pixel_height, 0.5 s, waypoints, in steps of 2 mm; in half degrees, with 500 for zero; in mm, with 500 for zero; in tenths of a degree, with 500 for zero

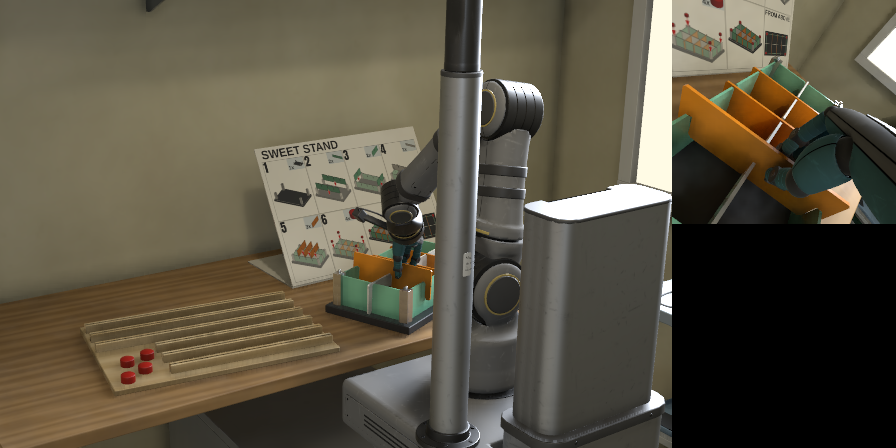R 124 663 1782, -20 97 16, 57 -2 82, 0, tips 12 32 104, 18 44 105, 3 44 105. Base. Camera 1597, 0 30 95, 100 0 0

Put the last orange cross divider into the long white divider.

R399282456500499500501t500509497i499495498m501497498 B500500500
